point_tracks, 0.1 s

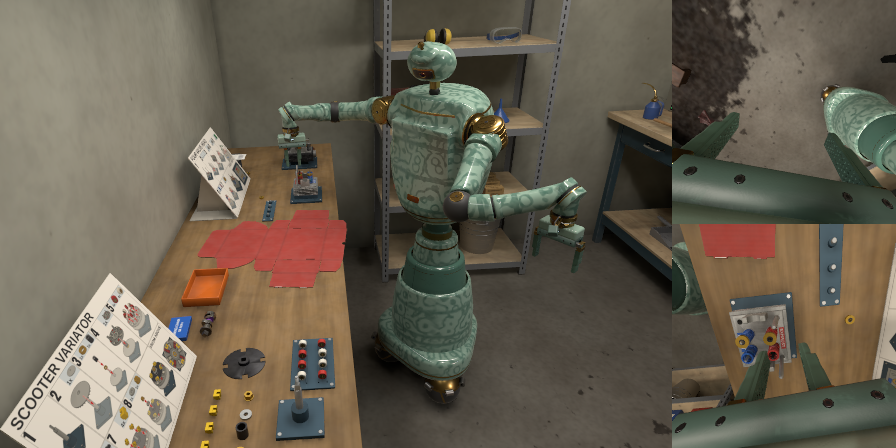R -179 -258 1986, 4 89 44, -99 11 -13, 38. L 639 104 1377, 4 89 46, -61 -34 72, 110. Base. Camera 832, -4 -89 -46
0: (290.2, 134.0, 1.932)
1: (299.4, 161.2, 1.990)
2: (285.6, 162.5, 1.982)
10: (560.9, 222.2, 1.322)
11: (533.4, 250.3, 1.424)
12: (575.3, 267.8, 1.330)
base: (0.000, 0.000, 0.000)

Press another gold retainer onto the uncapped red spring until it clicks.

0: (280.0, 137.5, 1.940)
1: (289.2, 164.4, 1.999)
2: (275.5, 165.9, 1.988)
10: (560.9, 222.2, 1.322)
11: (533.4, 250.2, 1.423)
12: (575.3, 267.8, 1.330)
